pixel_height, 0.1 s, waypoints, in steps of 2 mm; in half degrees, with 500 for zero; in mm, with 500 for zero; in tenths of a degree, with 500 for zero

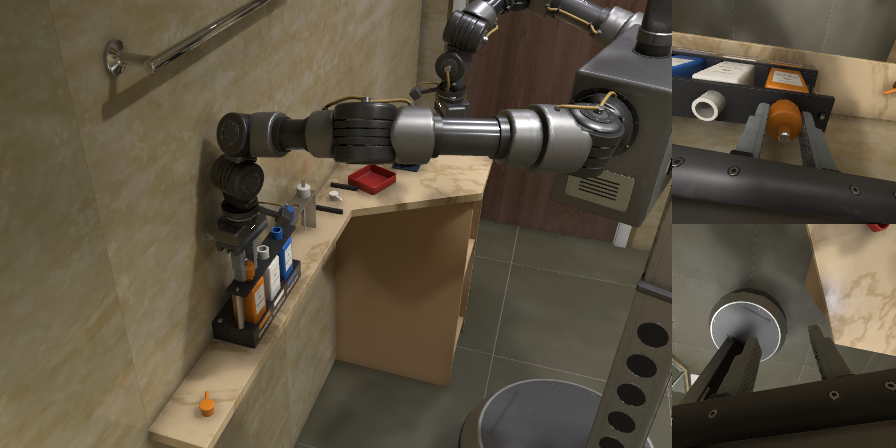R 275 731 1473, 0 100 0, -12 0 99, 52. L -177 784 1030, 0 100 0, -42 0 -91, 33. Base. Camera 1743, 0 55 84, 100 0 0

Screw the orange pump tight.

R445143506 L245268480499605501490 B500500500
